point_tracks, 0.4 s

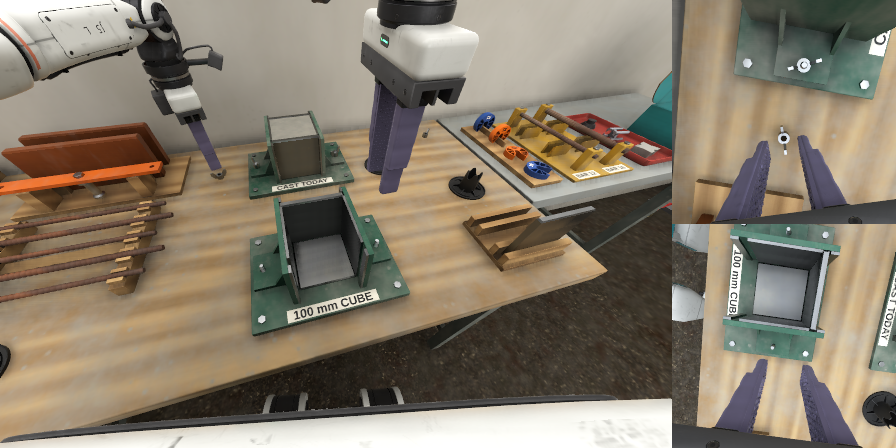R 66 -73 325, -1 64 77, -25 -75 62, 40. L -301 -156 551, 0 64 76, 55 64 -54, 34. Base. Head -3 50. Camera 1176, 0 -64 -77
0: (400.5, 77.1, 0.232)
1: (389.6, 185.5, 0.306)
2: (373.9, 160.1, 0.343)
10: (186.4, 107.8, 0.459)
11: (214.0, 164.3, 0.536)
12: (208.3, 153.5, 0.565)
base: (0.000, 0.000, 0.000)
head: (-0.053, 0.871)

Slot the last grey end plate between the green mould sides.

0: (497.4, 75.8, 0.225)
1: (463.2, 187.1, 0.299)
2: (439.0, 161.2, 0.336)
10: (186.4, 107.7, 0.459)
11: (213.9, 164.3, 0.536)
12: (208.3, 153.4, 0.565)
